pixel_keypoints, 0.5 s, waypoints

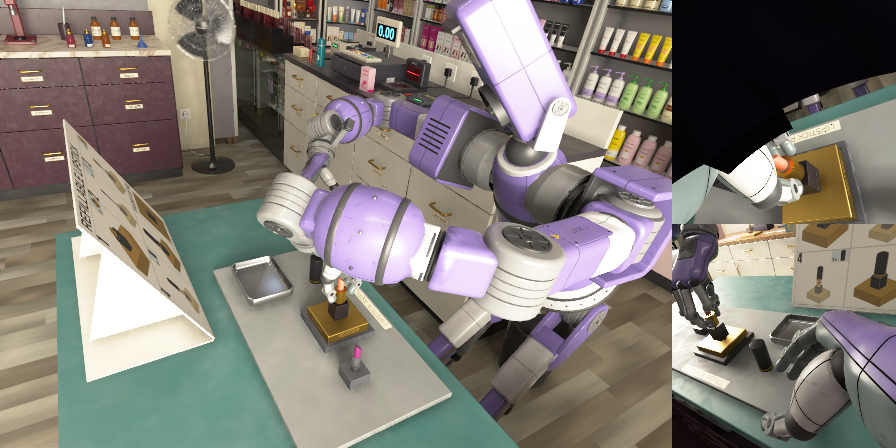R -16 -26 939, 41 91 -7, -74 29 -60, 44, tips 15 17 124, 24 77 126, 7 76 125, -10 40 66. L 7 112 730, -8 84 53, -69 34 -64, 24, tips 15 -27 124, 23 -66 125, 7 -66 125, -10 -40 66. Base. Camera 566, 8 -85 -52

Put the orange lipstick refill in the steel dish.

R469407500504475502480488498t500500500m500501500r500500500 L509507501496604503510591496t500497500i500504500m500507500r500500500 B500500500
